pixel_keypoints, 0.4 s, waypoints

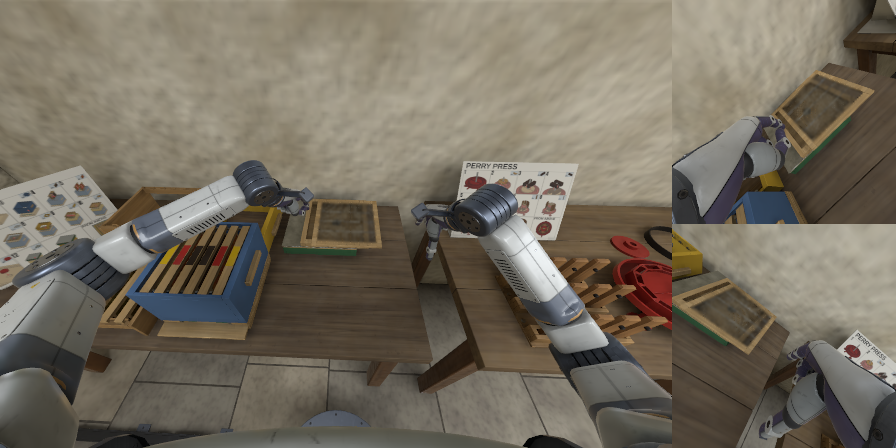R 235 36 600, -4 70 72, 1 -72 70, 72, tips 15 -12 123, 15 106 124, 6 43 74, -10 40 66, -22 39 60. L -120 -11 663, 1 72 70, -26 68 -69, 0, tips 33 -78 94, 28 -110 121, 5 -40 64, -10 -38 59, -22 -37 55. Base. Head 0 46. Camera 744, 0 -70 -72

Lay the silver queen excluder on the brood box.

R580443738567501719562472698t500501500i501500500m500500500r500500500l500500500 L460439646467488619467483619t500500500i500500500m500500500r500500500l500500500 B500500500
